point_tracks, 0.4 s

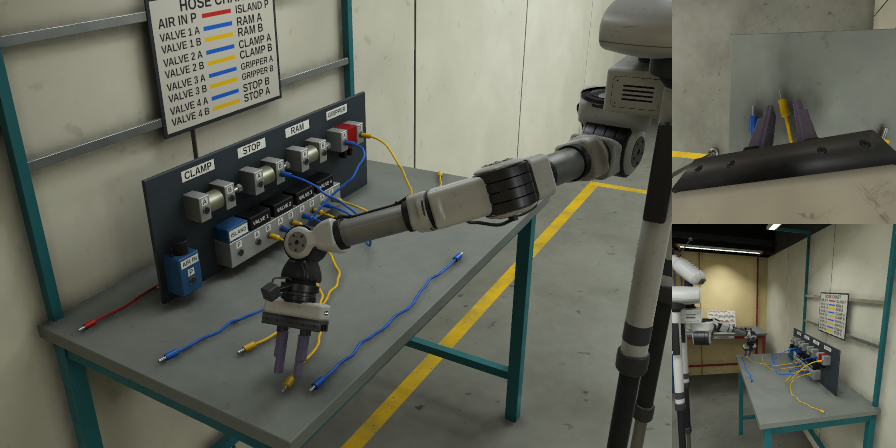R -84 257 1242, -14 99 -7, -93 -10 34, 26. Base. Camera 769, -4 -91 -41
0: (297.1, 300.1, 1.251)
1: (299.5, 369.5, 1.234)
2: (275.9, 365.0, 1.250)
base: (0.000, 0.000, 0.000)

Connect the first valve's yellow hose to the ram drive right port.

0: (299.0, 304.0, 1.258)
1: (301.5, 373.0, 1.242)
2: (278.1, 368.4, 1.257)
